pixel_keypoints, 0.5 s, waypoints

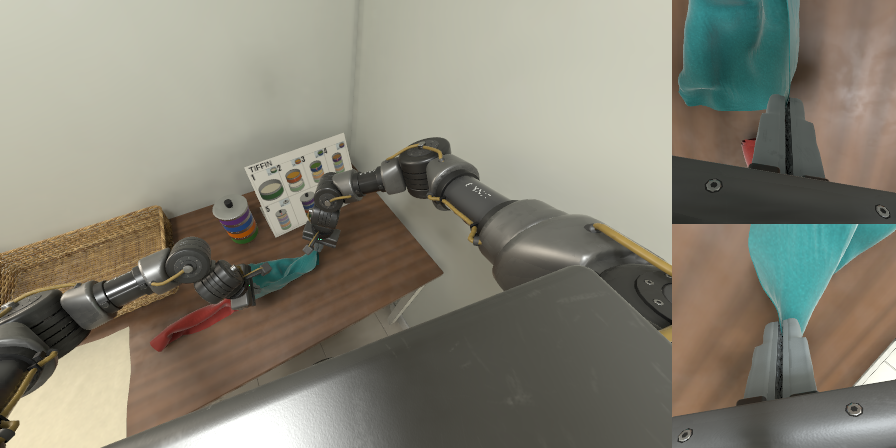R -62 84 821, -16 53 83, -96 -29 0, 2. L -245 202 710, 7 36 93, 26 89 -36, 2. Base. Camera 814, 0 -59 -81

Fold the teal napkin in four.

R486498466484526473476518474 L389573462411582474409567474
